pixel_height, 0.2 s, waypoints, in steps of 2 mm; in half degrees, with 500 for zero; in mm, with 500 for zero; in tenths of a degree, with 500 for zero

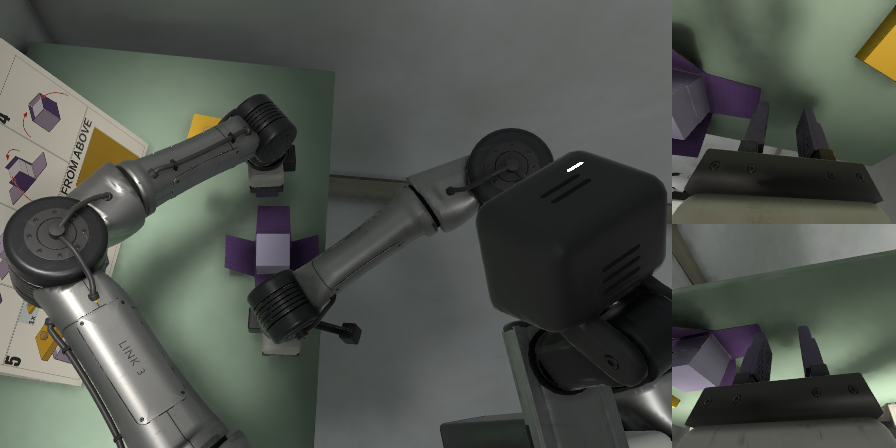R 5 919 154, -1 100 -1, -1 -1 -100, 36. L -28 918 411, 1 100 -1, -9 1 100, 36. Base. Camera 1740, 9 94 34, 100 -10 0

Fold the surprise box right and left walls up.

R273332400501498500500 L271182401501502500500 B499500500
